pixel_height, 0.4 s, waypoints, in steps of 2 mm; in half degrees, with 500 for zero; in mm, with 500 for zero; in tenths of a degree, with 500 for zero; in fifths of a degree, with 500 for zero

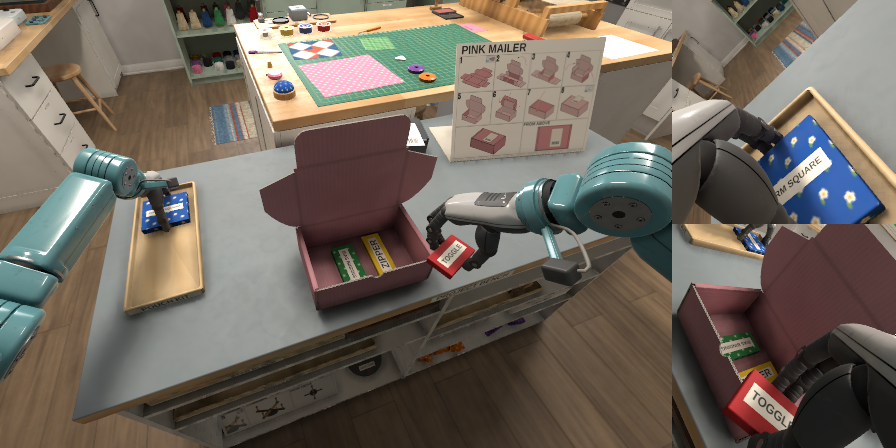R 180 378 282, -4 100 4, -71 -5 71, 40, tips 16 16 125, 21 71 125, 4 71 126. L -408 510 504, 0 100 1, 37 1 -93, 96, tips 15 12 123, 21 -106 124, 4 -104 125. Base. Head 0 48. Camera 1330, 0 74 67, 100 0 0

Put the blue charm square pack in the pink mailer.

R450250476500500500485t501512499i500493499m500495499 L164209410500500500489t500490503i500505502m500504501 B500500500
